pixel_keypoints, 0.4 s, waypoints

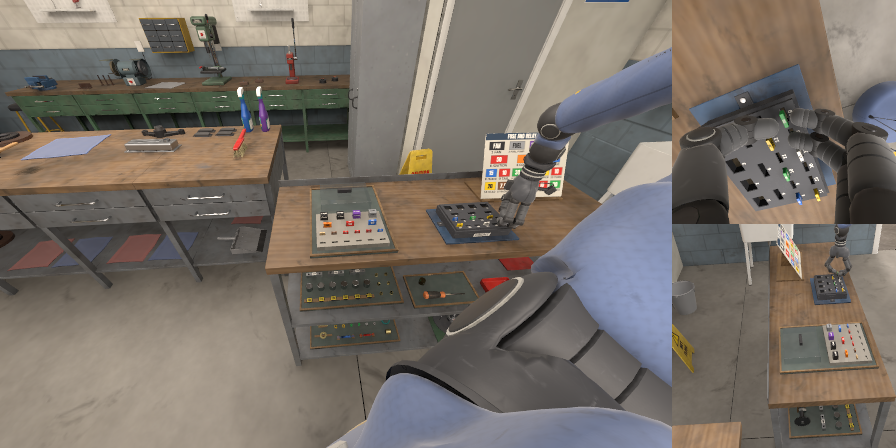R 595 -14 858, -1 75 67, -34 62 -70, 11, tips 0 -18 159, 15 16 160, -15 16 160. Base. Head -37 40. Camera 612, 0 -76 -65

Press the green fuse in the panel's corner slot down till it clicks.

R684446487666486488669496476t500500500i500500500m500501500 E501500
